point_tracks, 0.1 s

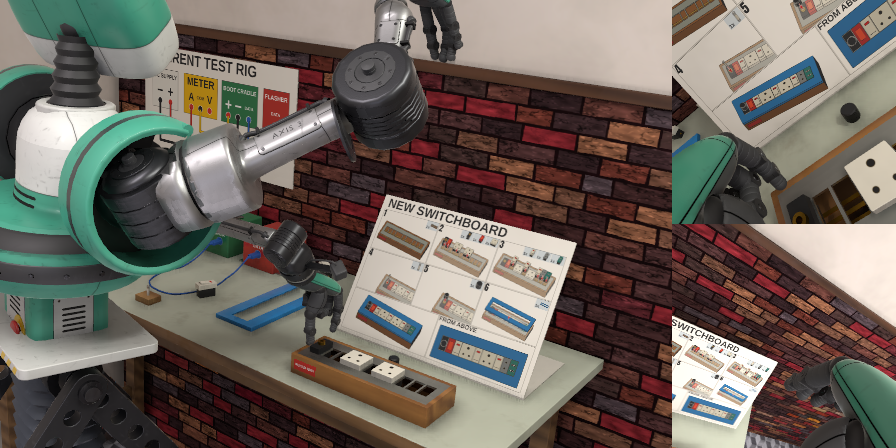R 112 -258 1266, -6 95 31, 80 -14 59, 96, tips 15 -12 123, 21 106 124, 4 106 125, -13 107 122, -28 104 102. L -26 199 1550, -6 95 31, -58 21 -78, 36, tips 15 -12 125, 15 -83 126, 6 -44 71, -9 -40 63, -21 -40 57. Base. Camera 744, 6 -95 -31
0: (416.4, -30.5, 1.229)
1: (379.6, 52.9, 1.232)
2: (437.0, 51.5, 1.300)
3: (0.015, -0.012, 0.123)
4: (0.021, 0.106, 0.124)
5: (0.004, 0.106, 0.125)
6: (-0.013, 0.107, 0.122)
7: (-0.028, 0.104, 0.102)
10: (325.2, 270.1, 1.513)
11: (312.1, 335.3, 1.528)
12: (330.0, 325.8, 1.572)
13: (0.015, -0.012, 0.125)
14: (0.015, -0.083, 0.126)
15: (0.006, -0.044, 0.071)
16: (-0.009, -0.040, 0.063)
17: (-0.021, -0.040, 0.057)
base: (0.000, 0.000, 0.000)

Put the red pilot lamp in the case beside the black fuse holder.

0: (416.4, -30.5, 1.228)
1: (379.6, 53.0, 1.231)
2: (436.9, 51.5, 1.299)
10: (325.6, 269.3, 1.513)
11: (311.1, 335.2, 1.524)
12: (331.6, 324.4, 1.575)
13: (0.015, -0.006, 0.125)
14: (0.015, -0.087, 0.126)
15: (0.006, -0.043, 0.074)
16: (-0.009, -0.040, 0.065)
17: (-0.021, -0.040, 0.058)
